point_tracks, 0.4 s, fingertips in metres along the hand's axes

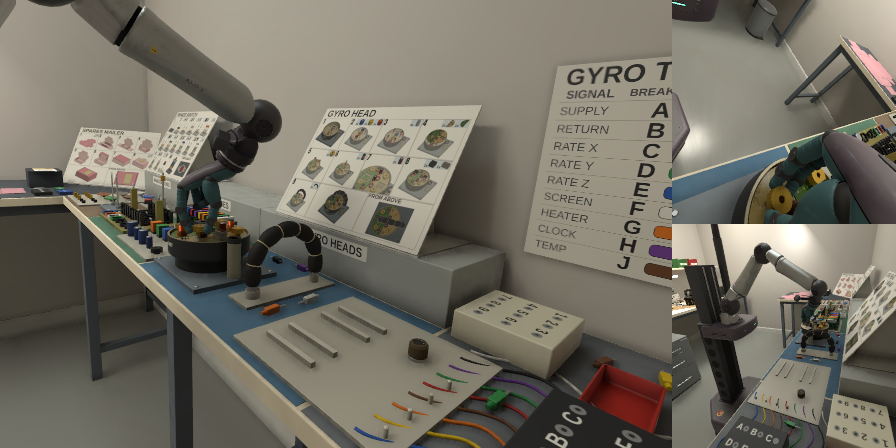R -267 4 728, -8 97 21, -98 -11 14, 17, tips 15 30 124, 24 61 126, 6 62 126, -10 43 56, -22 42 50. Base. Camera 1081, 7 -97 -21
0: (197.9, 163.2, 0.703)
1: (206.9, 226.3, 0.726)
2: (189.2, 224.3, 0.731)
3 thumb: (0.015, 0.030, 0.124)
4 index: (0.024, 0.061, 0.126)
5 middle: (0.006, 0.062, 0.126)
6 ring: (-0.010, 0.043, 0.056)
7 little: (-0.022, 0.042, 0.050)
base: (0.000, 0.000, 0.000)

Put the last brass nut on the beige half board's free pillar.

0: (198.0, 167.7, 0.705)
1: (203.3, 230.0, 0.729)
2: (192.9, 228.8, 0.732)
3 thumb: (0.016, 0.040, 0.121)
4 index: (0.023, 0.055, 0.124)
5 middle: (0.006, 0.057, 0.124)
7 little: (-0.021, 0.041, 0.051)
